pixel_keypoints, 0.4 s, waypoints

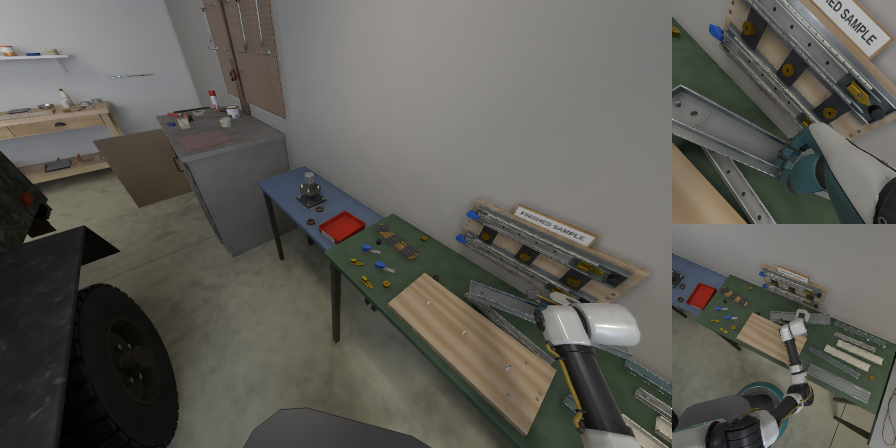R 577 266 628, 6 72 69, 61 -57 55, 0, tips 13 39 124, 22 51 124, 7 53 124, -10 41 57, -22 42 51. Base. Camera 698, 0 -77 -64

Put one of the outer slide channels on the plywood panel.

R744632435713669439707652455t510542474i497483491m498481488r500501499l500500500 B500500500
